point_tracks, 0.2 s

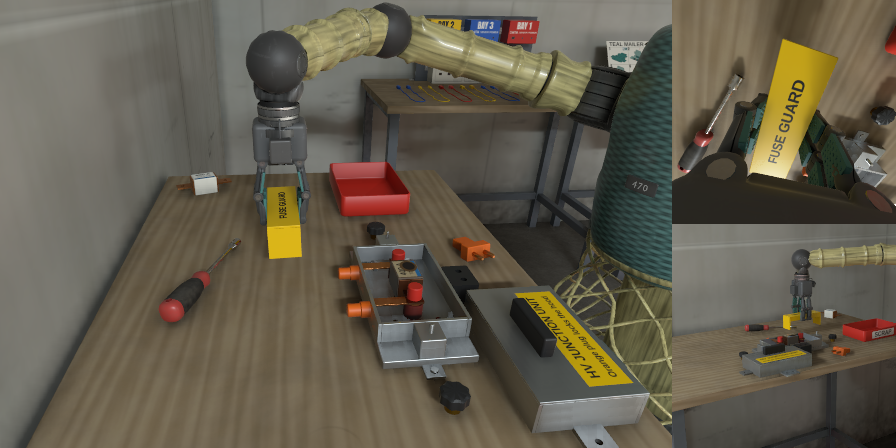R -88 -25 795, -1 90 44, 99 -4 12, 49. Base. Camera 409, 2 -90 -44
0: (278.8, 136.6, 0.743)
1: (260.7, 208.5, 0.791)
2: (302.4, 206.9, 0.799)
base: (0.000, 0.000, 0.000)

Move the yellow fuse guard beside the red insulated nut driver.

0: (277.5, 152.6, 0.757)
1: (262.7, 222.1, 0.806)
2: (297.1, 220.7, 0.813)
